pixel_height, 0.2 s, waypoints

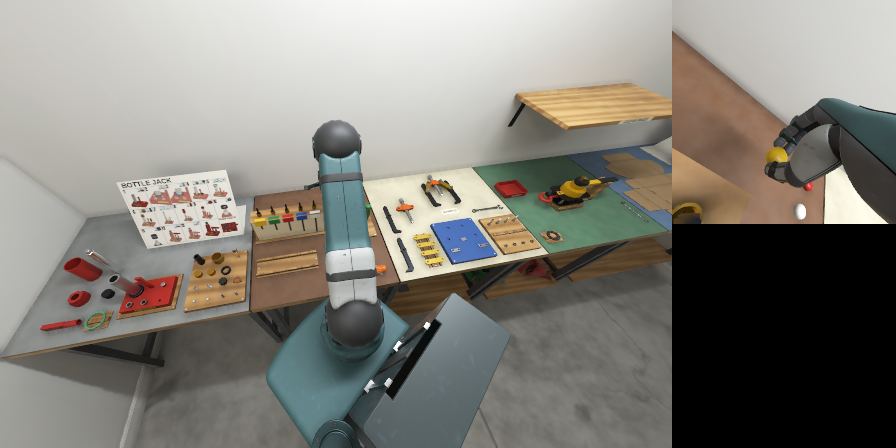R -56 735 753, 0 100 1, -12 -1 99, 20, tips 15 28 124, 21 64 125, 4 64 125. Base. Head -46 52. Camera 866, 0 79 62, 100 0 0

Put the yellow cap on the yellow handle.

R335197172499505500486t501508498i500495498m500498499 B500500500 E501500
